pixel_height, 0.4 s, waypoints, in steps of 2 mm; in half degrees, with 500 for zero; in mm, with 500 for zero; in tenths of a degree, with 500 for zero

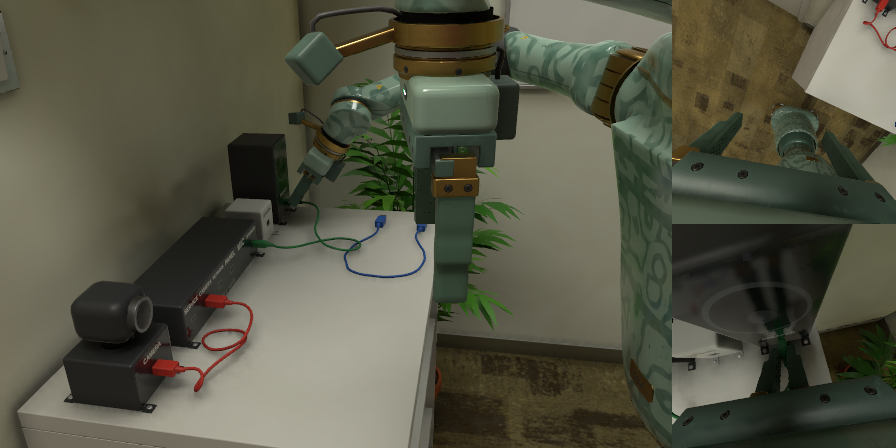R -95 438 1117, -54 83 12, 22 1 97, 11. L 65 190 391, 0 100 0, 2 0 100, 110. Base. Camera 1280, -2 41 91, 100 4 0

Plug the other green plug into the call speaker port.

R294197421500500500489 L433241545500500500500 B500500501
